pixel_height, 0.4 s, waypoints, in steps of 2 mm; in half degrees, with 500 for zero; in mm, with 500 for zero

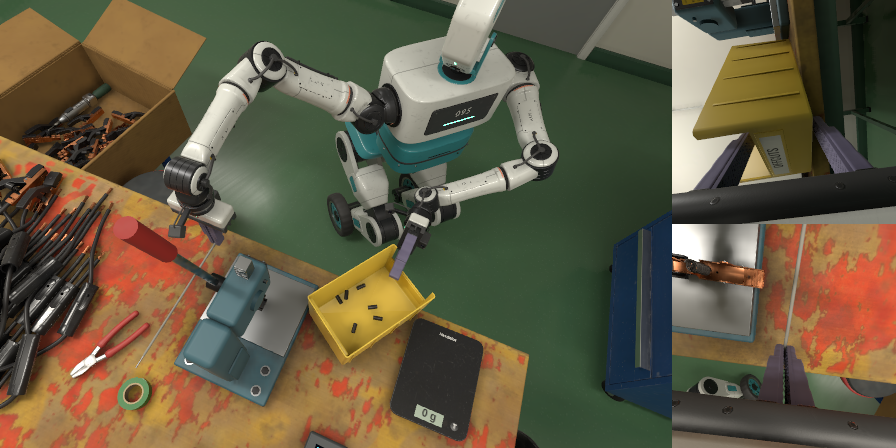R -237 848 405, 0 100 0, -92 0 39, 4. L 190 875 317, -44 0 -90, 0 100 0, 83. Camera 1659, 5 88 47, 100 -6 0

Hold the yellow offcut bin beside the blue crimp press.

R216237406500499500497 L391279392500499500476
